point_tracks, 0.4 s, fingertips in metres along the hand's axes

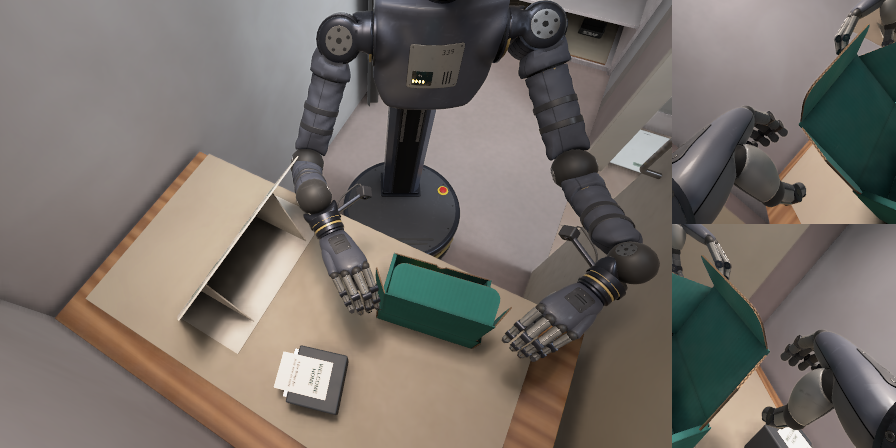R 57 140 763, 28 87 39, 32 30 -90, 67, tips 15 6 124, 21 88 125, 4 88 126, -13 88 122, -28 90 109. L 344 203 706, -42 71 57, 74 -9 66, 67, tips 15 -6 124, 21 -88 126, 4 -88 125, -12 -88 122, -27 -87 110. Base. Camera 1782, -7 -46 -89
0: (347.2, 241.7, 0.716)
1: (355.4, 283.3, 0.802)
2: (372.2, 303.5, 0.724)
3 thumb: (0.015, 0.006, 0.124)
4 index: (0.021, 0.088, 0.125)
5 middle: (0.004, 0.088, 0.126)
6 ring: (-0.013, 0.088, 0.122)
7 little: (-0.028, 0.090, 0.109)
10: (570.3, 293.7, 0.638)
11: (529.6, 326.4, 0.735)
12: (510.0, 339.4, 0.677)
13 thumb: (0.015, -0.006, 0.124)
14 index: (0.021, -0.088, 0.126)
15 middle: (0.004, -0.088, 0.125)
16 ring: (-0.012, -0.088, 0.122)
17 little: (-0.027, -0.087, 0.110)
base: (0.000, 0.000, 0.000)

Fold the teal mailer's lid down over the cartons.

0: (347.4, 240.2, 0.717)
1: (356.2, 283.8, 0.799)
2: (373.5, 302.3, 0.720)
10: (570.1, 303.9, 0.636)
11: (523.6, 335.7, 0.730)
12: (503.9, 343.7, 0.671)
16 ring: (-0.012, -0.089, 0.122)
17 little: (-0.027, -0.090, 0.108)
